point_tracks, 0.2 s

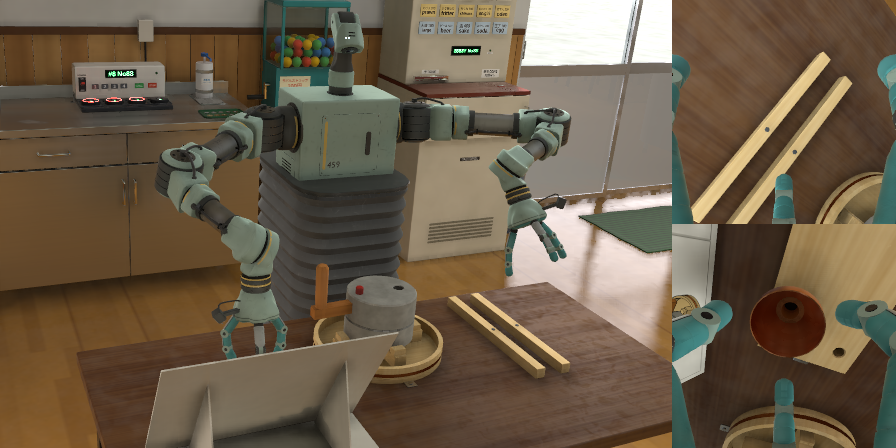R -160 270 1663, -2 96 26, -22 -26 94, 88, tips 0 -52 147, 45 26 147, -45 26 147. L 492 87 1985, 31 94 -12, 10 -15 -98, 142, tips 0 82 146, 71 -41 147, -71 -41 147. Base. Camera 958, 7 -93 -36
0: (255.0, 301.5, 1.631)
1: (258.8, 369.1, 1.612)
2: (252.0, 346.8, 1.714)
3: (0.000, -0.052, 0.147)
4: (0.045, 0.026, 0.147)
5: (-0.045, 0.026, 0.147)
10: (523.6, 212.1, 1.999)
11: (552.5, 255.4, 1.905)
12: (529.2, 262.9, 2.064)
13: (0.000, 0.082, 0.146)
14: (0.071, -0.041, 0.147)
15: (-0.071, -0.041, 0.147)
base: (0.000, 0.000, 0.000)

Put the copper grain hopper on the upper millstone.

0: (255.8, 308.1, 1.636)
1: (259.0, 375.6, 1.618)
2: (252.2, 352.9, 1.719)
13: (0.000, 0.081, 0.147)
